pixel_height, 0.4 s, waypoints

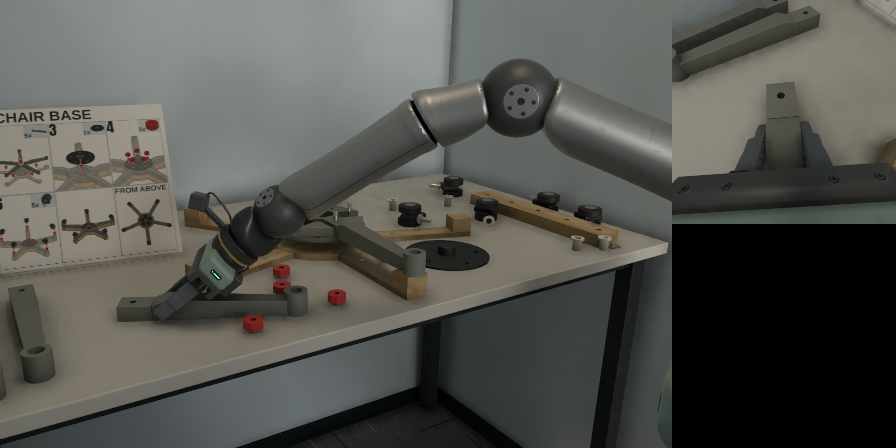R -250 409 892, -77 64 -6, -7 0 100, 36. Camera 427, 0 30 95, 100 -1 0

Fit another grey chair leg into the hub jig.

R166296029500499500490
